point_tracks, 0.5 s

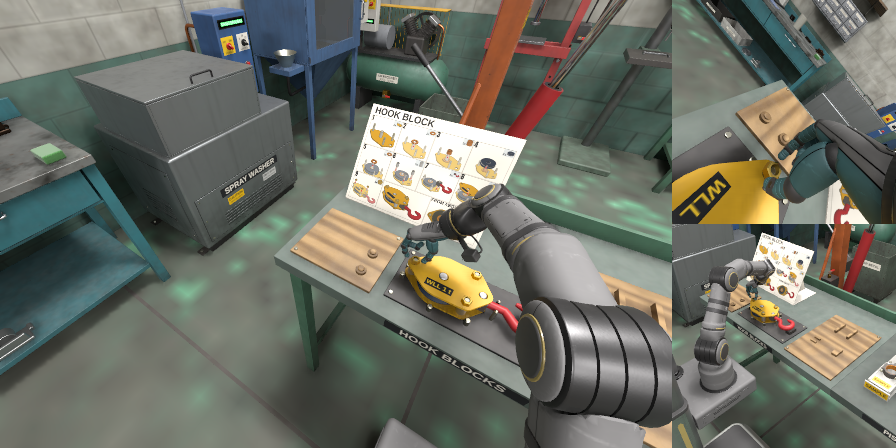R 188 77 667, 1 72 69, -88 -32 35, 16, tips 12 20 104, 13 60 105, 5 37 62. Base. Camera 590, 0 -72 -70
0: (425.8, 218.2, 0.584)
1: (422.5, 258.4, 0.661)
2: (407.5, 252.9, 0.674)
3: (0.012, 0.020, 0.104)
4: (0.013, 0.060, 0.105)
5: (0.005, 0.037, 0.062)
base: (0.000, 0.000, 0.000)

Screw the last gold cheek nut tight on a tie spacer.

0: (426.9, 220.4, 0.588)
1: (422.4, 256.3, 0.673)
2: (407.9, 258.2, 0.669)
3: (0.013, 0.020, 0.104)
